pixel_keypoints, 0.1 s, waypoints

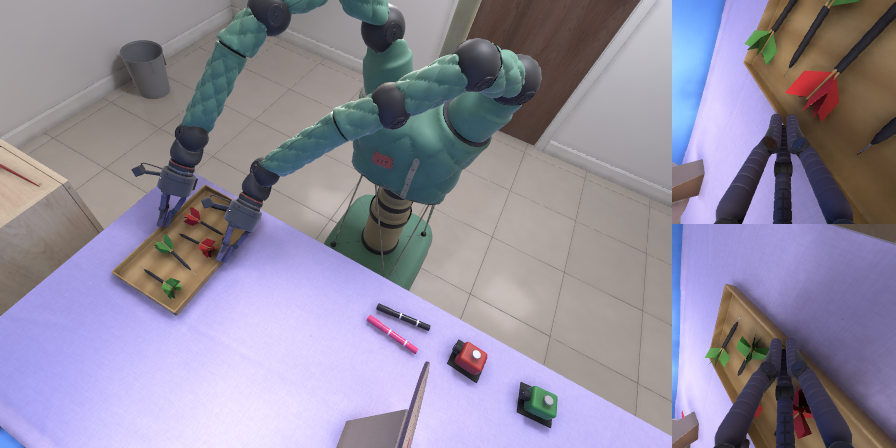R -461 -6 993, -41 88 23, -61 -45 65, 7. L -292 84 955, -46 89 4, -65 -36 66, 7. Camera 886, 10 -57 -82

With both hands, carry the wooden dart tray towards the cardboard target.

R340429489328494492326489487 L407481490384541486387545492
